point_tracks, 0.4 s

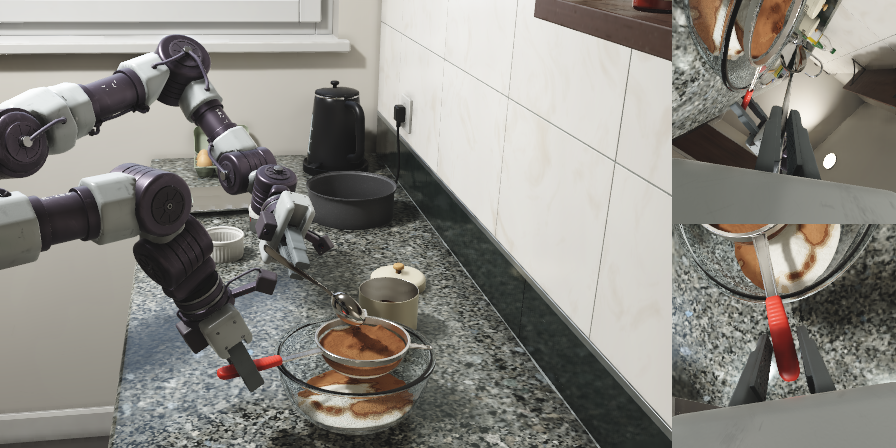R -114 206 1094, 35 78 53, 50 32 -81, 32. L -51 71 1183, 23 55 -80, 39 -81 -44, 9. Camera 669, 2 -93 -36
0: (210.9, 312.8, 1.031)
1: (241.4, 368.6, 1.115)
2: (257.6, 387.3, 1.073)
10: (284.5, 226.6, 1.279)
11: (303.5, 264.7, 1.177)
12: (295.9, 280.5, 1.189)

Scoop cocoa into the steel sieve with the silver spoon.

0: (209.5, 310.1, 1.029)
1: (238.3, 363.6, 1.119)
2: (258.8, 387.2, 1.066)
10: (286.6, 224.5, 1.307)
11: (292.2, 262.6, 1.201)
12: (290.6, 273.7, 1.212)
